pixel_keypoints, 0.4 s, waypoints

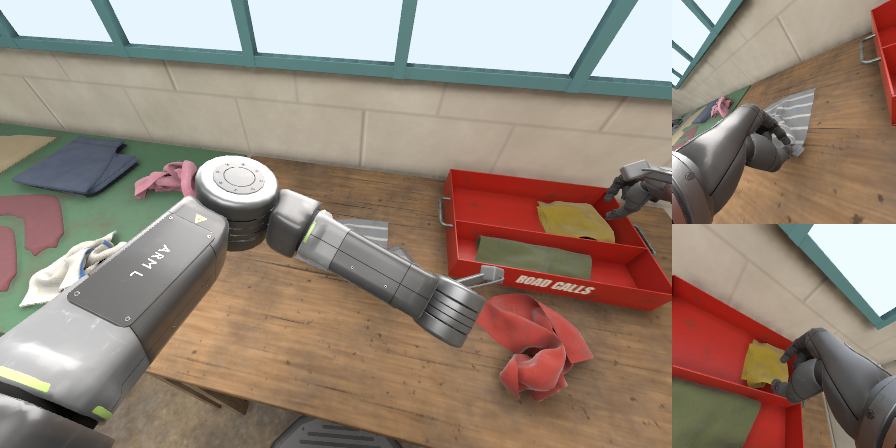R 562 -39 567, 8 51 86, 37 -82 44, 17, tips 15 24 124, 15 69 125, 7 44 75, -10 40 66, -21 39 59. L 115 111 576, -1 48 88, 37 82 -44, 0, tips 15 -41 122, 17 -55 124, 6 -45 63, -11 -43 56, -22 -42 51. Base. Head 4 46. Camera 1379, -1 -66 -75

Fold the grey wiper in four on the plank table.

R827410501773483498772458503t500500500i500500500r500500500l500500499 L577571521559604519555591517t503479490i503522489m500500500r500500500l501500500 B500500500 E500500
